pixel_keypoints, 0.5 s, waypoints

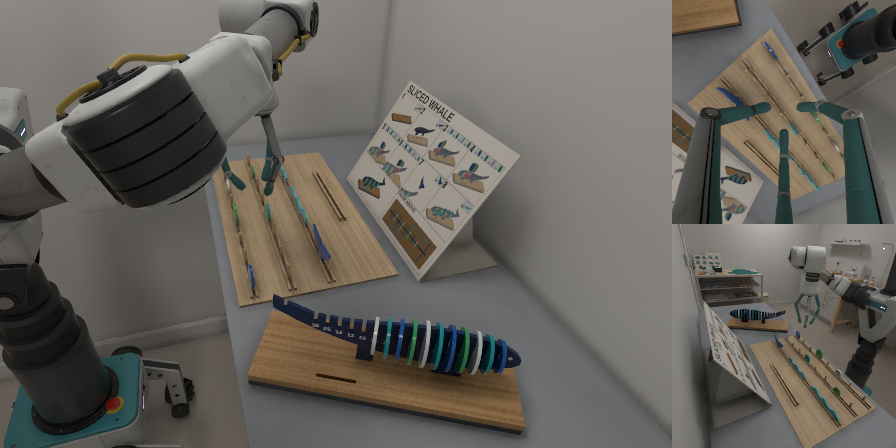R -147 -77 791, -6 81 58, -68 -46 57, 46, tips 0 -30 199, 25 15 200, -26 15 199. Base. Camera 1429, 5 -81 -59

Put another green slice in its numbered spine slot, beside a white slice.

R393362629407448625389433612t500500500i500500500m500500500 B500500500
